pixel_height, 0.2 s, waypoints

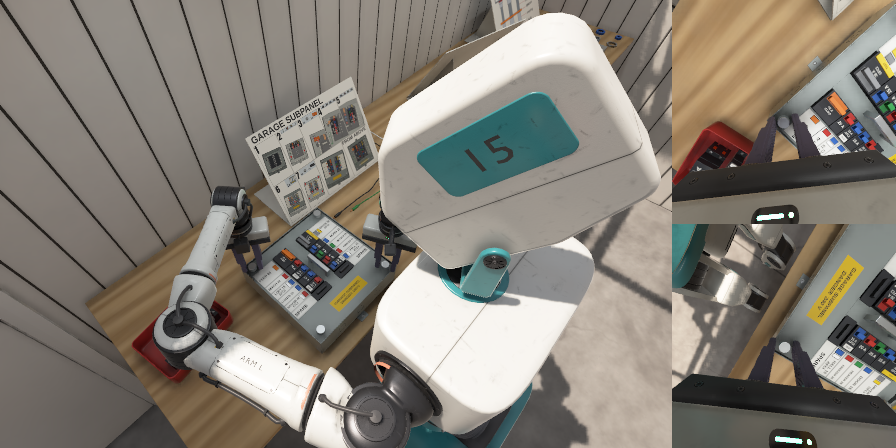R 119 861 516, 0 100 0, -95 0 33, 30. L -235 860 515, 0 100 -1, 98 1 21, 30. Base. Camera 946, -1 80 60, 100 1 0

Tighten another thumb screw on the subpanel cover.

R385263087500446500500 L251264086501446500500 B500500500
